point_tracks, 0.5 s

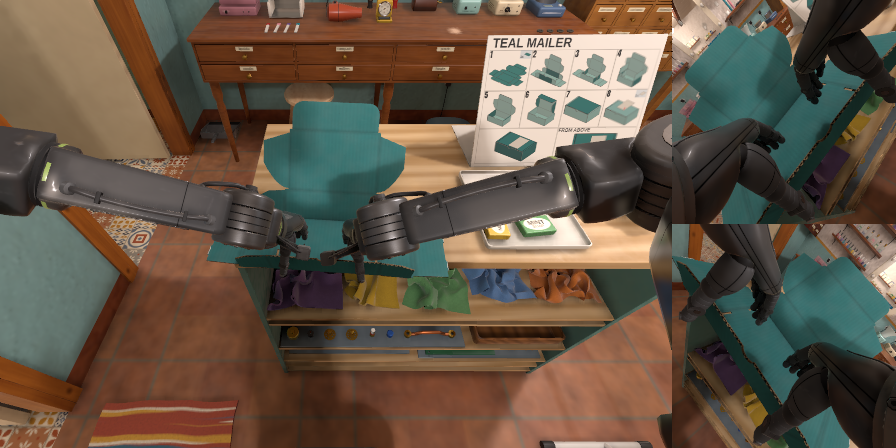R 35 62 589, 2 69 73, -22 -71 68, 78, tips 13 -6 105, 18 84 105, 3 85 105, -10 85 102, -24 83 88. L -80 52 595, -2 69 72, -30 69 -66, 78, tips 13 6 105, 18 -85 105, 3 -84 105, -11 -85 102, -24 -86 87. Base. Head 0 50. Camera 1375, 0 -64 -77
0: (355.4, 209.7, 0.502)
1: (360.7, 277.6, 0.556)
2: (347.2, 236.7, 0.622)
3: (0.013, -0.006, 0.105)
4: (0.018, 0.084, 0.105)
5: (0.003, 0.085, 0.105)
6: (-0.010, 0.085, 0.102)
7: (-0.024, 0.083, 0.088)
10: (286.4, 204.0, 0.508)
11: (281.4, 271.4, 0.562)
12: (301.9, 232.4, 0.627)
13: (0.013, 0.006, 0.105)
14: (0.018, -0.085, 0.105)
15: (0.003, -0.084, 0.105)
16: (-0.011, -0.085, 0.102)
17: (-0.024, -0.086, 0.087)
base: (0.000, 0.000, 0.000)
head: (-0.001, 0.872)

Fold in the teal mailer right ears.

0: (356.3, 198.7, 0.477)
1: (361.8, 271.0, 0.531)
2: (347.6, 229.0, 0.598)
3: (0.013, -0.007, 0.105)
4: (0.018, 0.085, 0.105)
7: (-0.024, 0.085, 0.088)
10: (283.8, 192.8, 0.483)
11: (278.9, 264.3, 0.537)
12: (300.4, 224.6, 0.602)
15: (0.003, -0.085, 0.105)
16: (-0.010, -0.084, 0.102)
17: (-0.024, -0.085, 0.088)
